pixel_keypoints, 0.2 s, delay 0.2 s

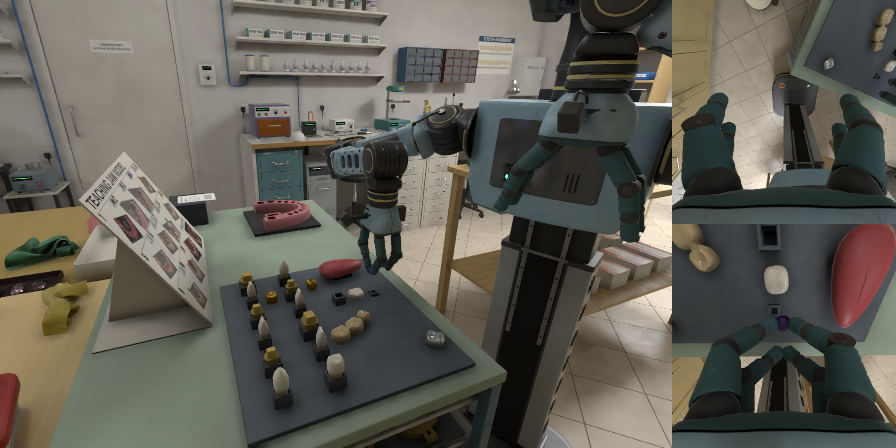R 90 84 726, 0 93 37, -38 -35 86, 9, tips 19 -13 131, 19 12 131, -19 5 131, -19 -8 131. L 275 -16 415, 0 93 37, -69 -27 67, 112, tips 19 66 131, 19 -66 131, -19 -66 131, -19 66 131. Base. Camera 418, 0 -93 -37

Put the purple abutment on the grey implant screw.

R518446588520524590516518577t500502499i500496499m500496498r500504498 L753322502670461501795500501 B500500500
